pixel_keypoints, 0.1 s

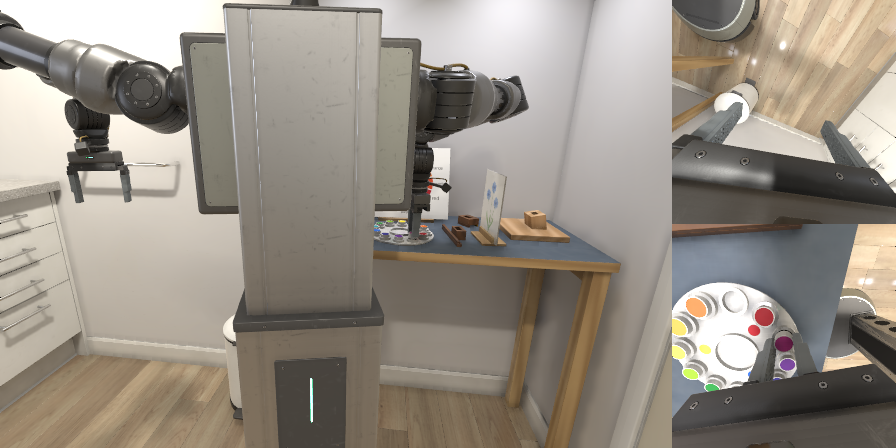R 230 21 1030, 0 96 28, 13 28 -95, 25. L -613 -69 913, 0 96 28, -100 2 -9, 110. Base. Camera 1170, 0 -96 -28

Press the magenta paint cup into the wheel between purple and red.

R578453502573510497577514507 L260390500 B500500500
